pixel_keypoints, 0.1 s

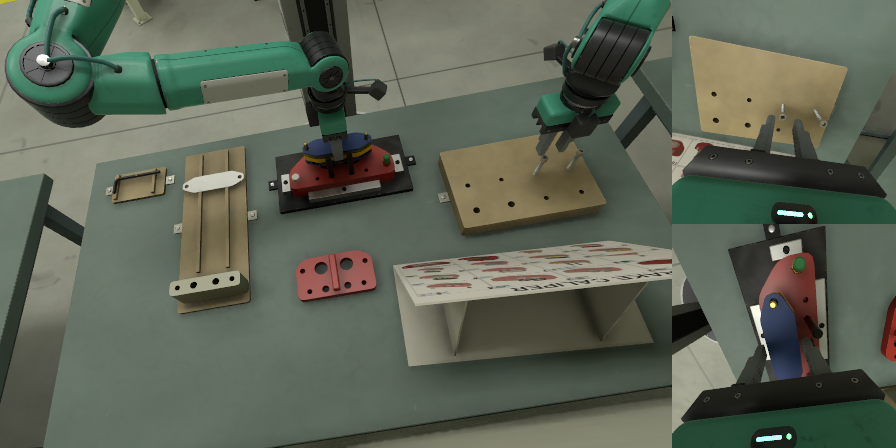R 0 -171 812, 11 45 89, 13 88 -46, 54. L 404 -146 721, 11 45 89, 98 -17 -4, 27. Base. Camera 1541, -11 -45 -89

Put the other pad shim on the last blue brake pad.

R492311491 L742312500 B500500500
